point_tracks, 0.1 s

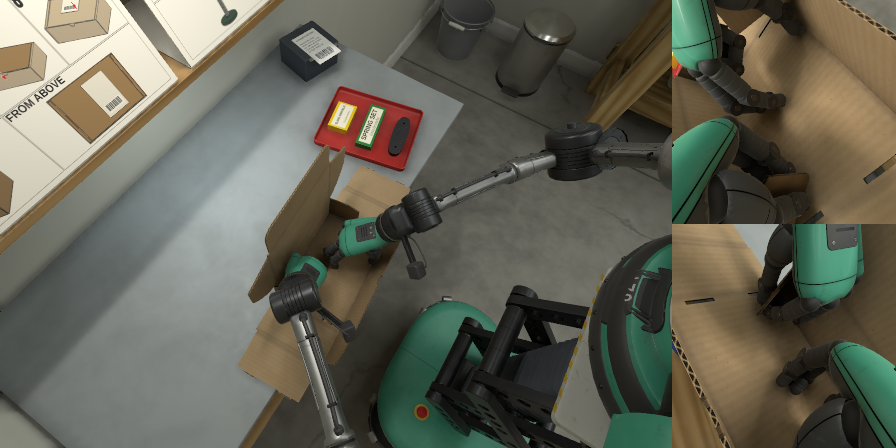R 38 80 848, -4 44 90, -100 4 -7, 64, tips 15 8 125, 23 86 126, 6 87 125, -10 40 61, -21 39 55. L -74 137 811, -37 44 82, -45 69 -57, 0, tips 22 -39 125, 23 -53 125, 5 -46 121, -10 -43 56, -21 -42 51. Base. Camera 814, 5 -43 -90
0: (358.0, 237.3, 0.740)
1: (372.0, 259.1, 0.851)
2: (333.3, 260.9, 0.845)
3: (0.015, 0.008, 0.125)
4: (0.023, 0.086, 0.126)
5: (0.006, 0.087, 0.125)
6: (-0.010, 0.040, 0.061)
7: (-0.021, 0.039, 0.055)
10: (318.8, 270.0, 0.713)
11: (296.6, 293.5, 0.805)
12: (301.4, 285.9, 0.816)
13: (0.022, -0.039, 0.125)
14: (0.023, -0.053, 0.125)
15: (0.005, -0.046, 0.121)
16: (-0.010, -0.043, 0.056)
17: (-0.021, -0.042, 0.051)
base: (0.000, 0.000, 0.000)

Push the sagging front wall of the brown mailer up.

0: (358.3, 238.5, 0.739)
1: (373.7, 260.0, 0.849)
2: (333.5, 262.0, 0.844)
3: (0.015, 0.005, 0.125)
4: (0.024, 0.089, 0.126)
5: (0.006, 0.089, 0.125)
6: (-0.010, 0.041, 0.063)
7: (-0.021, 0.040, 0.056)
10: (318.4, 268.7, 0.714)
11: (296.9, 292.9, 0.806)
12: (301.8, 285.3, 0.818)
13: (0.017, -0.059, 0.117)
14: (0.022, -0.045, 0.122)
15: (0.005, -0.045, 0.121)
16: (-0.010, -0.044, 0.056)
17: (-0.022, -0.042, 0.050)
